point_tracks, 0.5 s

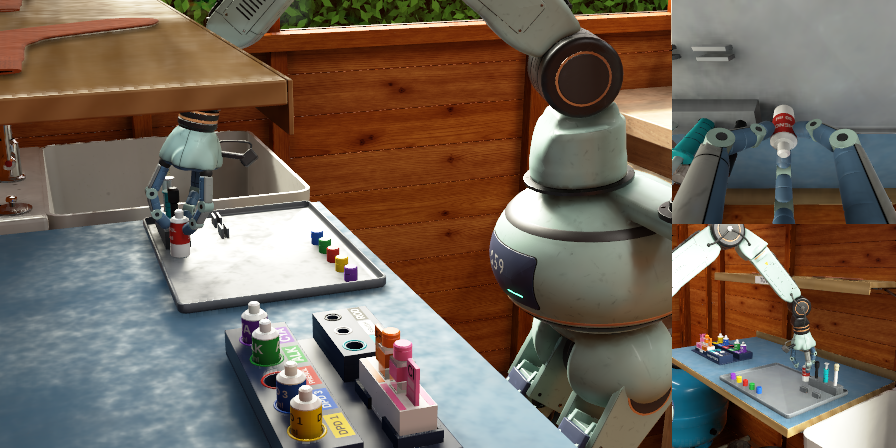R -240 -3 1442, -21 95 24, -20 20 -96, 25, tips 0 -20 146, 17 10 146, -19 10 146. Base. Camera 512, -1 -95 -32
0: (192.4, 145.3, 1.414)
1: (184.4, 217.9, 1.464)
2: (174.0, 223.7, 1.421)
3: (0.000, -0.020, 0.146)
4: (0.017, 0.010, 0.146)
5: (-0.019, 0.010, 0.146)
base: (0.000, 0.000, 0.000)

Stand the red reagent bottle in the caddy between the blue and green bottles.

0: (200.0, 133.6, 1.353)
1: (189.7, 210.4, 1.397)
2: (182.5, 214.4, 1.368)
3: (0.000, -0.011, 0.141)
4: (0.004, 0.003, 0.139)
5: (-0.006, 0.003, 0.140)
